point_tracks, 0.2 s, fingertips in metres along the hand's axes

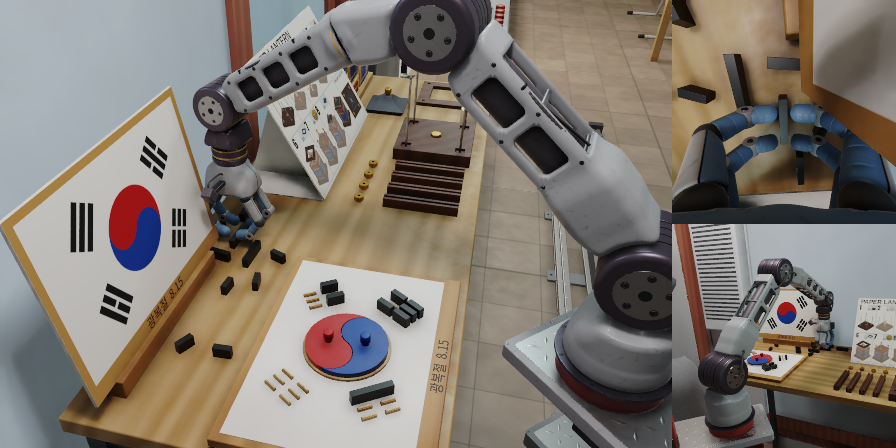R -177 14 1127, 0 83 56, -95 -18 27, 12, tips 18 -14 131, 18 14 131, -18 15 130, -18 -15 130. Base. Camera 666, 0 -82 -57
0: (231.3, 173.2, 1.060)
1: (245.5, 232.5, 1.123)
2: (229.5, 229.2, 1.131)
3 thumb: (0.018, -0.014, 0.131)
4 index: (0.018, 0.014, 0.131)
5 middle: (-0.018, 0.015, 0.130)
6 ring: (-0.018, -0.015, 0.130)
base: (0.000, 0.000, 0.000)

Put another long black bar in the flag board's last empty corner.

0: (231.5, 174.7, 1.061)
1: (243.6, 233.5, 1.125)
2: (231.6, 231.0, 1.132)
3 thumb: (0.018, -0.011, 0.131)
4 index: (0.018, 0.009, 0.131)
5 middle: (-0.018, 0.010, 0.130)
6 ring: (-0.018, -0.010, 0.130)
